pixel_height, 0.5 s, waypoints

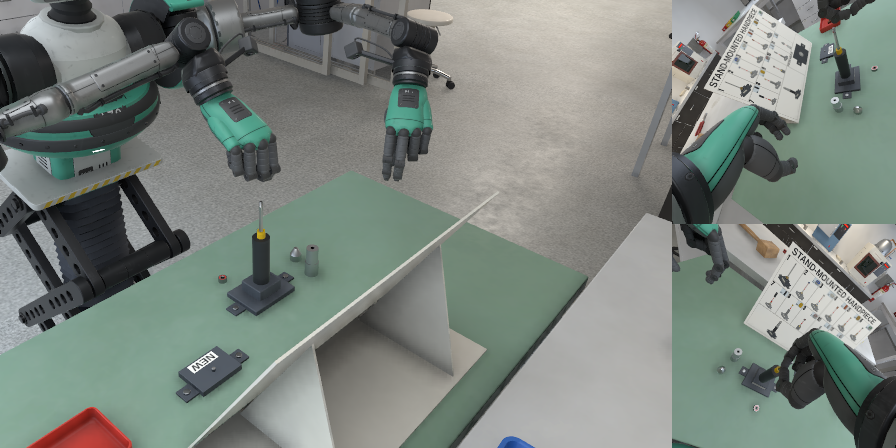R -95 462 814, 7 100 3, 77 -3 -64, 0, tips 17 40 106, 19 52 108, 6 44 74, -10 41 66, -22 39 59. L 128 483 927, 0 100 -2, 9 2 100, 38, tips 15 -20 124, 24 -73 125, 6 -73 125, -9 -40 66, -21 -39 60. Base. Camera 656, 3 55 84, 100 -6 0

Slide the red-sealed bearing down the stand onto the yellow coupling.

R235191174500521500511t501489501i499513500m500500500r500500499l500500500 L391165173t501501500i500500500m500500500r500500500l500499499 B500500500
